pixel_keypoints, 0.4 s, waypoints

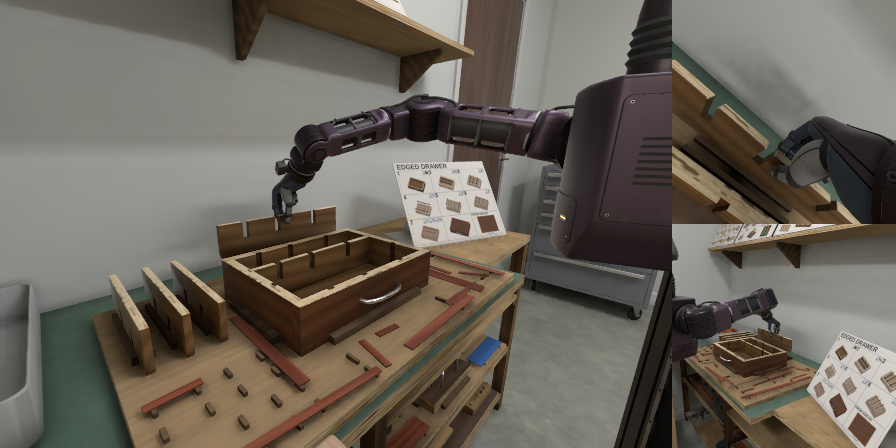R -126 -13 748, -1 97 25, -68 -19 70, 7, tips 12 31 105, 20 50 106, 5 51 105, -8 34 50, -18 34 45. Base. Camera 322, 0 -97 -25

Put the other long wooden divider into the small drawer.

R446401491450477495446475488t502515494i499491497m500493497r500501498l500500498 B500500500
